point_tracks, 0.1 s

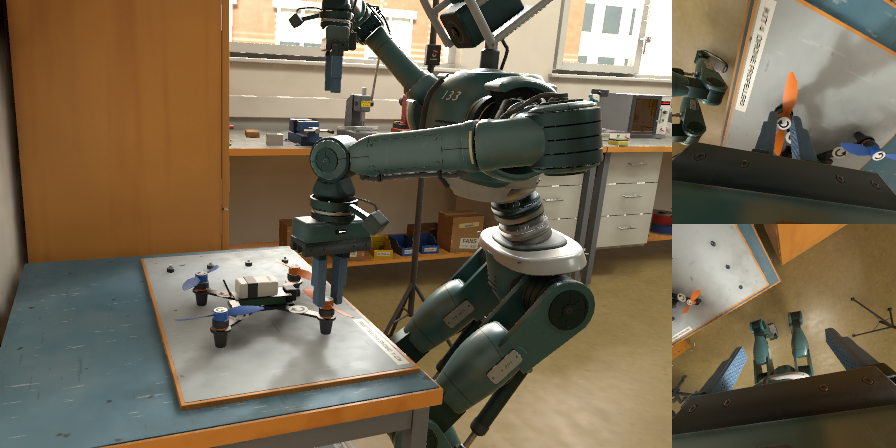R -8 -298 1309, -5 97 24, -12 -25 96, 110. L -12 108 906, -6 97 24, -86 7 -51, 19. Base. Camera 1138, 5 -97 -25
0: (334.1, 27.0, 1.279)
1: (335.0, 86.0, 1.246)
2: (328.2, 84.3, 1.371)
10: (331.8, 217.5, 0.877)
11: (315.3, 297.0, 0.896)
12: (338.0, 293.6, 0.916)
base: (0.000, 0.000, 0.000)

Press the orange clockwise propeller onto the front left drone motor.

0: (333.0, 27.0, 1.278)
1: (334.0, 86.2, 1.245)
2: (327.3, 84.3, 1.370)
10: (330.8, 227.7, 0.880)
11: (320.5, 305.8, 0.904)
12: (332.1, 303.8, 0.915)
